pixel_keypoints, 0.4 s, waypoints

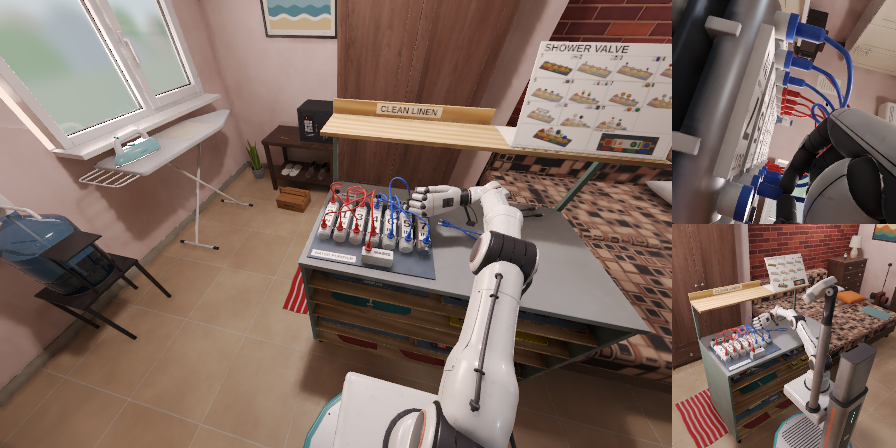R 291 -88 924, -60 -20 77, -79 32 -52, 0, tips 21 56 153, 27 76 155, 9 63 90, -14 61 79, -31 59 72. Base. Head 14 43. Camera 1541, 0 -73 -69

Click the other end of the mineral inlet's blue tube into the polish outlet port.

R596473499571466499568468499t507527484i505473482m500500501r500501500l501500501 B500500500
